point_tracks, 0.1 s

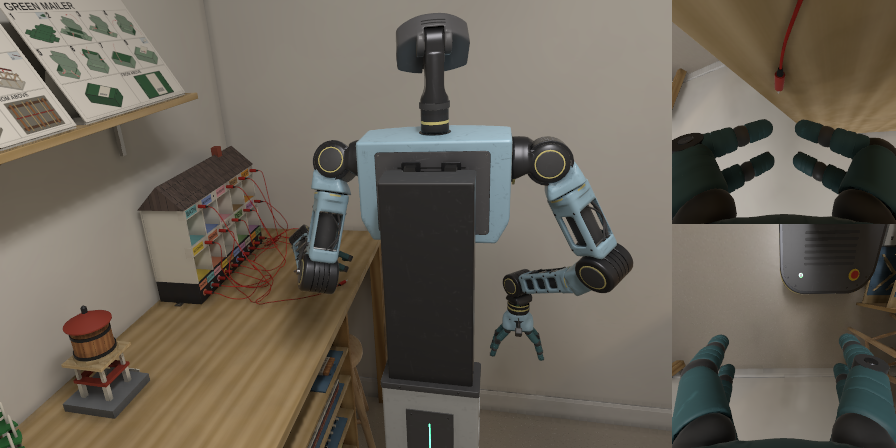R 524 367 1563, 8 93 36, -96 -2 28, 112, tips 19 -66 131, 19 66 131, -19 66 131, -19 -66 131. L 16 134 1776, 51 40 76, -77 -17 61, 18, tips 19 17 109, 19 -18 109, -19 -17 109, -19 17 109. Base. Camera 1681, -8 -93 -36
0: (517.0, 313.7, 1.520)
1: (539.7, 351.5, 1.545)
2: (491.8, 347.6, 1.582)
3: (0.019, -0.066, 0.131)
4: (0.019, 0.066, 0.131)
5: (-0.019, 0.066, 0.131)
6: (-0.019, -0.066, 0.131)
10: (320.4, 250.4, 1.685)
11: (335.3, 262.3, 1.788)
12: (344.3, 264.8, 1.765)
13: (0.019, 0.017, 0.109)
14: (0.019, -0.018, 0.109)
15: (-0.019, -0.017, 0.109)
16: (-0.019, 0.017, 0.109)
base: (0.000, 0.000, 0.000)

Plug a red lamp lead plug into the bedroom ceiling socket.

0: (516.9, 313.7, 1.520)
1: (539.6, 351.5, 1.545)
2: (491.8, 347.6, 1.582)
10: (321.2, 253.0, 1.687)
11: (337.2, 264.9, 1.788)
12: (345.9, 267.8, 1.763)
base: (0.000, 0.000, 0.001)
